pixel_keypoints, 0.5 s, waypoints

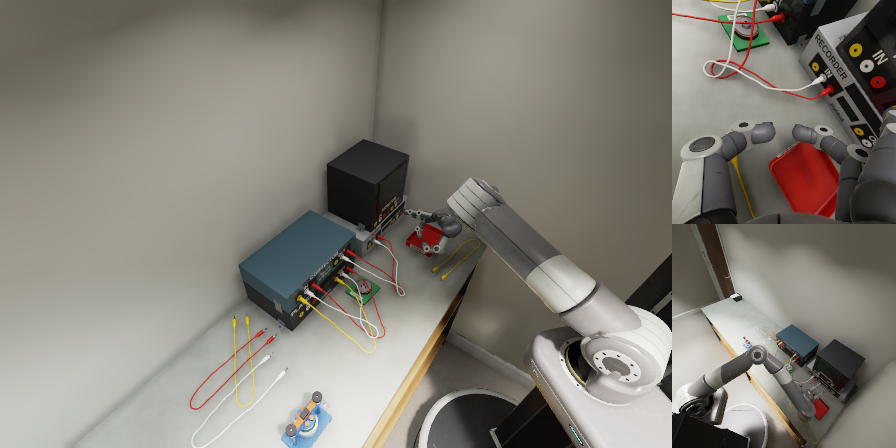R 322 66 1284, -66 54 52, -26 -81 52, 20, tips 0 -23 158, 30 124 157, 0 20 160, -30 124 157. Base. Camera 1017, -1 -75 -67

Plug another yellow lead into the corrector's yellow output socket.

R627511507612555486601542482t500499500i500500500m500501500r500499500
